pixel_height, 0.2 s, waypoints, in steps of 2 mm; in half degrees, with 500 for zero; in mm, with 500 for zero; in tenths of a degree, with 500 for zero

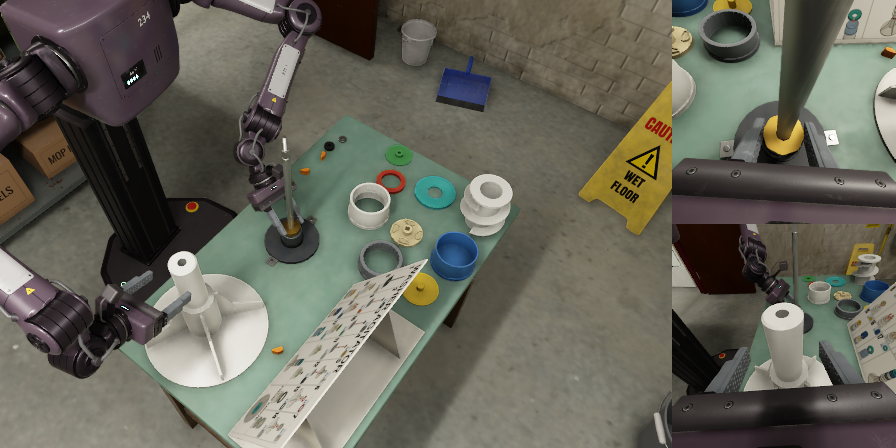R -301 938 512, 43 42 80, 88 0 -48, 81. L -87 1143 807, 48 71 -52, -73 0 -68, 45. Base. Camera 1915, 2 82 58, 100 -2 0

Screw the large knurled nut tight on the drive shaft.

R164287488 L289224386500510500498 B500500500
